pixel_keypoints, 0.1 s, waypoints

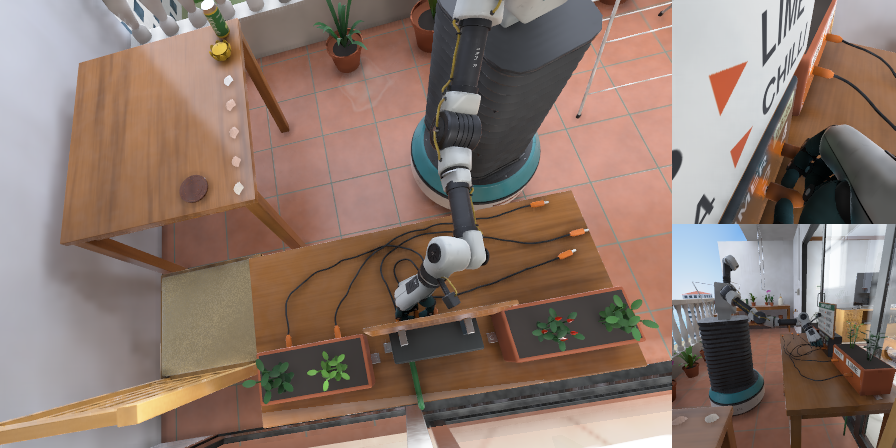R 206 239 929, 33 71 63, -94 26 21, 2, tips 16 35 106, 18 59 109, 7 45 62, -10 43 56, -22 41 50. Base. Camera 1020, -17 -32 -93

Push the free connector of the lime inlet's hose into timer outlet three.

R573604493585644494580646492t506526481i506474479m500500500r500500500l500500500 B500500500
